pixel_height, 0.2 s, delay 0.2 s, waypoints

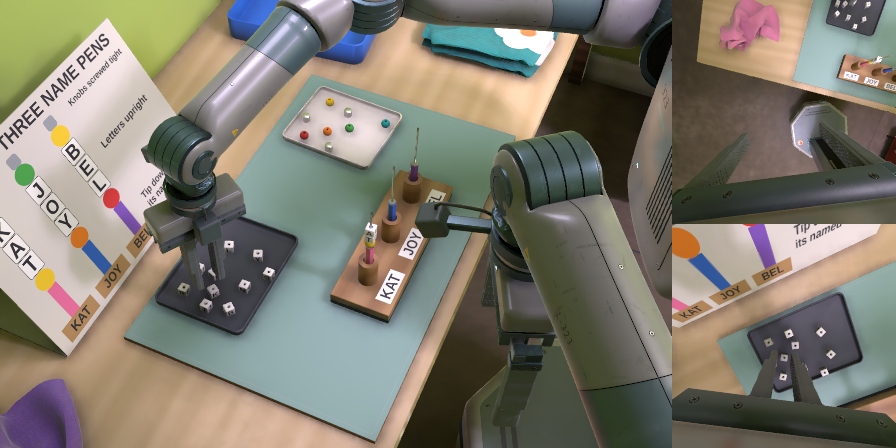R -191 1042 769, 0 100 0, 83 0 55, 24. L 165 766 466, 0 100 0, 3 0 100, 128. Base. Camera 1098, 0 77 64, 100 0 0

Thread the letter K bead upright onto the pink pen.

R209285028500499500500 L499352332500500500500 B500500500
